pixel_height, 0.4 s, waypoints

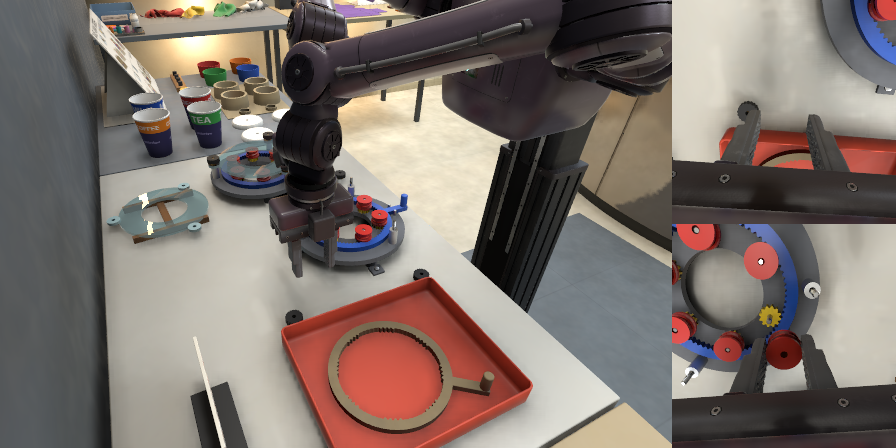R -49 418 680, -1 100 0, -90 0 -43, 31. L -30 429 486, 0 100 0, 90 0 44, 43. Base. Camera 519, 1 59 81, 100 -1 0

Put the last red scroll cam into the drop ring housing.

R317201080500500500485 L292300051500500500500 B500500500
